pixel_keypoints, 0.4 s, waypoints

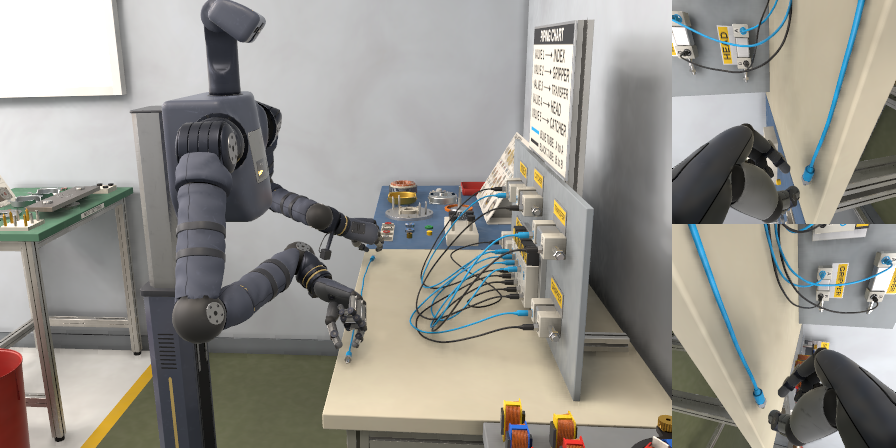R 22 235 1319, -1 82 -57, 99 -8 -13, 8, tips 15 30 124, 15 63 126, 6 43 74, -10 40 66, -21 39 60. L 105 72 1925, 26 42 87, -96 4 27, 8, tips 15 -30 124, 15 -63 126, 6 -44 74, -10 -40 66, -21 -39 59. Base. Camera 604, -3 -97 -26

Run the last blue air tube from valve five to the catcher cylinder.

R511602502505681501516680502t500499500i500500500m500500500r500500500l500500500 L526516501532541501538540502t500499501i501500500m500500499r500500500l500500500 B500500500
